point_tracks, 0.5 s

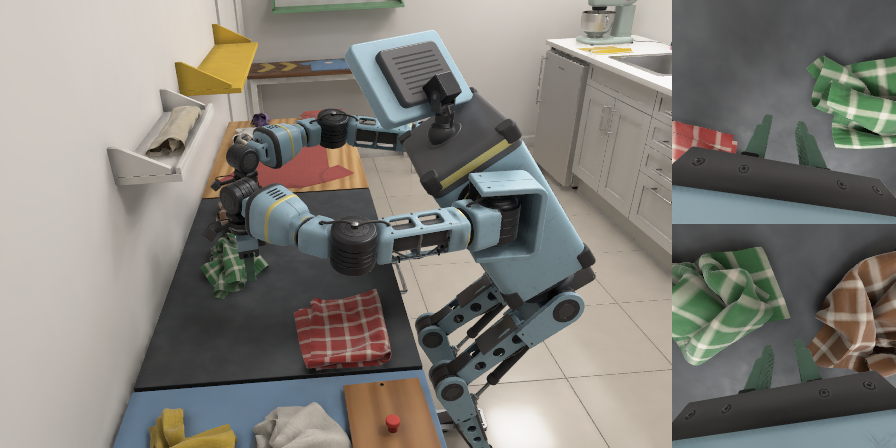R -249 0 1609, 4 87 48, -28 -45 85, 30. L -211 120 1345, 4 88 47, -25 -44 86, 33. Base. Camera 1600, -4 -88 -46
0: (245.5, 186.2, 1.551)
1: (251.8, 227.0, 1.588)
2: (249.3, 219.4, 1.630)
10: (243.7, 228.7, 1.289)
11: (248.3, 266.0, 1.368)
12: (250.8, 277.2, 1.322)
base: (0.000, 0.000, 0.000)

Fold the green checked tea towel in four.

0: (235.8, 193.8, 1.565)
1: (242.5, 234.2, 1.600)
2: (239.8, 226.8, 1.642)
10: (232.9, 244.3, 1.282)
11: (239.7, 280.9, 1.361)
12: (238.3, 293.0, 1.314)
